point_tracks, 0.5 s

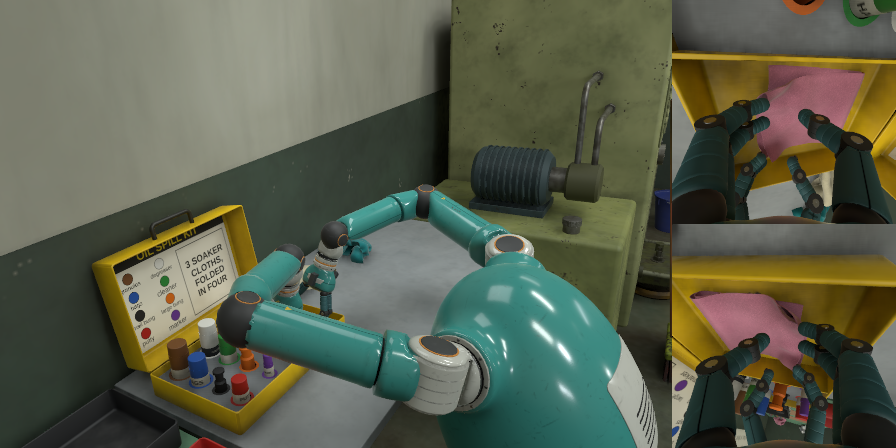R -79 246 1378, -32 93 19, 83 37 -41, 31, tips 0 -25 146, 12 23 147, -12 24 147. L -132 274 1310, -11 83 55, -84 -38 40, 31, tips 0 25 146, 12 -24 146, -12 -23 146. Base. Camera 1643, -6 -93 -37
0: (319.4, 275.4, 1.356)
1: (297.0, 312.9, 1.389)
2: (312.8, 321.6, 1.368)
3: (0.000, -0.025, 0.146)
4: (0.012, 0.023, 0.147)
5: (-0.012, 0.024, 0.147)
10: (284.7, 296.9, 1.244)
11: (273.7, 328.5, 1.320)
12: (290.2, 338.0, 1.300)
13: (0.000, 0.025, 0.146)
14: (0.012, -0.024, 0.146)
15: (-0.012, -0.023, 0.146)
base: (0.000, 0.000, 0.000)

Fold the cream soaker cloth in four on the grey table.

0: (325.9, 260.7, 1.332)
1: (301.8, 298.2, 1.366)
2: (317.9, 307.4, 1.346)
4: (0.012, 0.024, 0.147)
5: (-0.012, 0.023, 0.147)
10: (289.3, 283.2, 1.214)
11: (277.6, 314.4, 1.294)
12: (294.2, 324.5, 1.274)
13: (0.000, 0.024, 0.145)
